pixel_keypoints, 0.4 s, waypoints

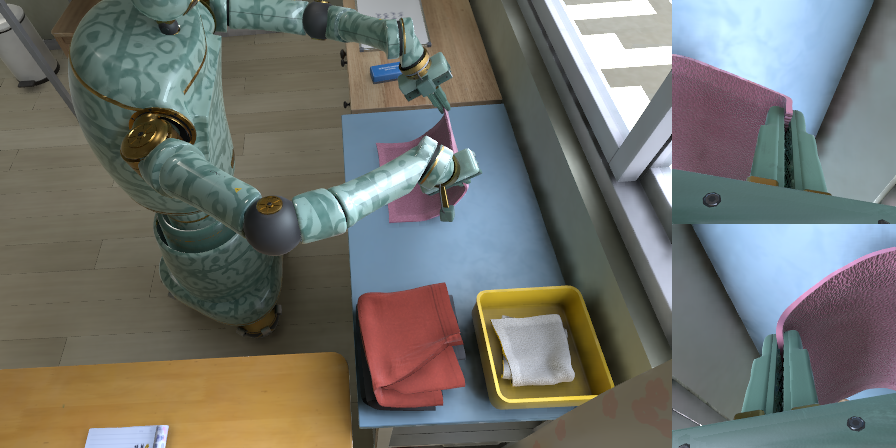R 269 -94 970, 53 6 85, -80 36 48, 3. L 256 -280 1091, 60 53 60, 80 -36 -48, 3. Base. Camera 1695, -6 -55 -83

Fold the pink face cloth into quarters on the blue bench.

R608419499631429499624434496 L584268498611320499606325496 B500500500
